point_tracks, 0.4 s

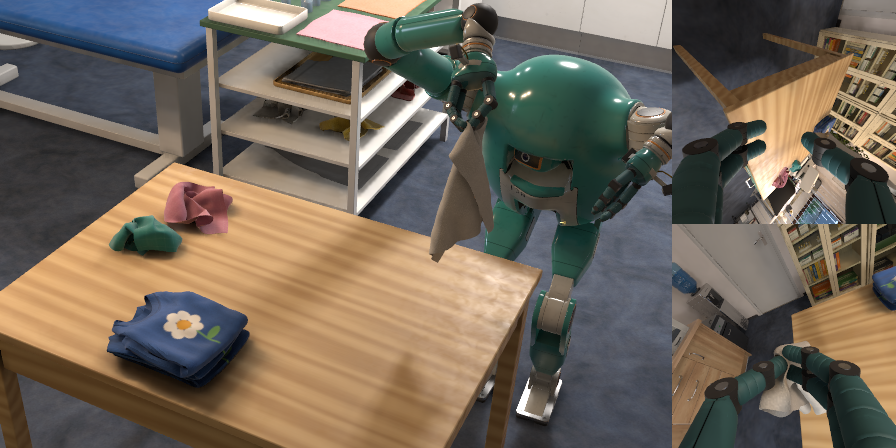R 247 -185 1748, -14 90 -41, -82 12 56, 0, tips 0 -5 143, 12 6 145, -12 7 146. L 538 -32 1913, -70 72 5, -32 -25 -91, 36, tips 0 27 145, 12 -26 146, -12 -26 146. Base. Camera 1978, 2 -84 -55
0: (473.8, 69.4, 1.797)
1: (473.3, 122.3, 1.742)
2: (463.6, 124.3, 1.753)
3: (0.000, -0.005, 0.143)
4: (0.012, 0.006, 0.145)
5: (-0.012, 0.007, 0.146)
10: (642.7, 164.6, 1.907)
11: (599.6, 203.3, 1.887)
12: (601.4, 210.7, 1.938)
13: (0.000, 0.027, 0.145)
14: (0.012, -0.026, 0.146)
15: (-0.012, -0.026, 0.146)
base: (0.000, 0.000, 0.000)

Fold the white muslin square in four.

0: (475.7, 63.5, 1.794)
1: (475.4, 116.4, 1.738)
2: (466.2, 118.9, 1.751)
3: (0.000, 0.004, 0.139)
4: (0.012, -0.002, 0.141)
5: (-0.012, -0.002, 0.142)
10: (636.1, 178.6, 1.878)
11: (586.6, 212.2, 1.862)
12: (586.5, 217.2, 1.919)
13: (0.000, 0.028, 0.145)
14: (0.012, -0.028, 0.146)
15: (-0.012, -0.028, 0.146)
